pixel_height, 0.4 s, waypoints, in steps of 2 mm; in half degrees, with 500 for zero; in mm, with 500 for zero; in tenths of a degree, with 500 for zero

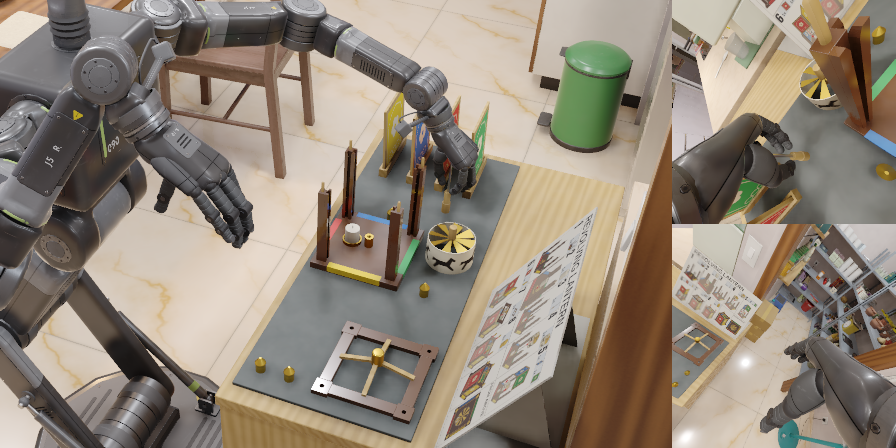R -142 753 911, 0 100 0, 94 0 -35, 96, tips 15 -12 123, 21 106 124, 4 106 125, -13 107 122, -28 104 102. L 278 1196 1575, -4 98 18, -80 -14 58, 16, tips 16 -32 124, 24 -63 125, 6 -65 125, -10 -40 66, -22 -39 59. Base. Camera 2119, 2 64 77, 100 -3 0

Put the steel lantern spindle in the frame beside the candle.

R202215683500500500500 L446191450500500500503t499503501i500499500m500501501r499500500l500500500 B500500500
